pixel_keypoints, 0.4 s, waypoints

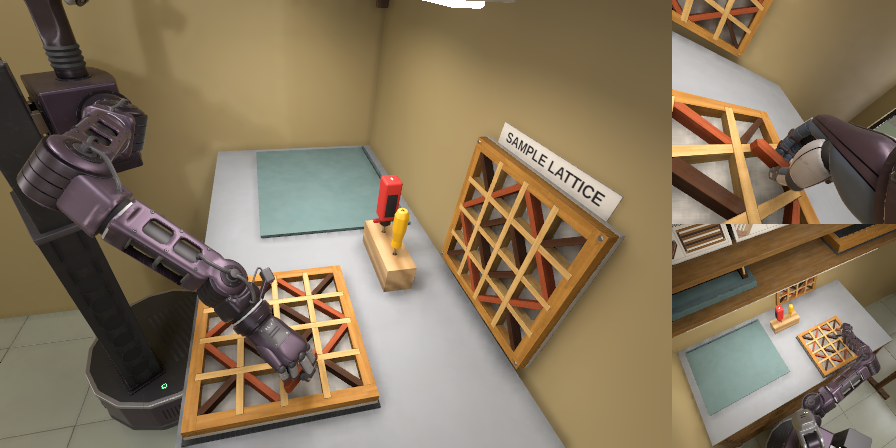R -61 250 583, 19 83 53, 81 17 -56, 8, tips 13 29 105, 20 50 105, 6 49 106, -9 35 48, -18 35 44. Base. Camera 614, 5 -79 -61

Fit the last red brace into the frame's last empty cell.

R446648507461714501469721509t500508498i500496499m500495498r500500500l500500500 B500500500
